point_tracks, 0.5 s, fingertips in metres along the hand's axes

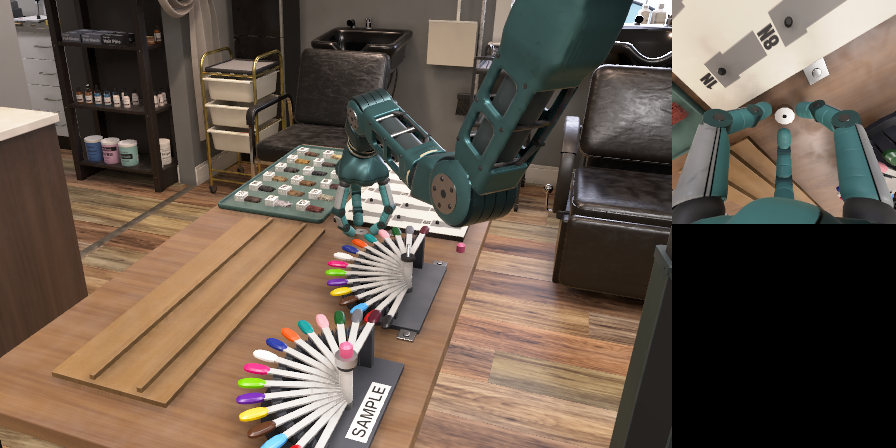R 47 2 1146, 0 91 42, 16 41 -90, 34, tips 0 -26 152, 21 12 153, -22 12 153. Base. Camera 1401, 0 -91 -42
0: (361.0, 163.1, 1.096)
1: (357.4, 218.5, 1.170)
2: (363.0, 230.3, 1.122)
3 thumb: (0.000, -0.026, 0.152)
4 index: (0.021, 0.012, 0.153)
5 middle: (-0.022, 0.012, 0.153)
base: (0.000, 0.000, 0.000)

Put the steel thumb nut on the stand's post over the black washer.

0: (361.0, 166.8, 1.099)
1: (357.3, 221.7, 1.173)
2: (363.0, 233.9, 1.125)
4 index: (0.022, 0.013, 0.153)
5 middle: (-0.022, 0.013, 0.153)
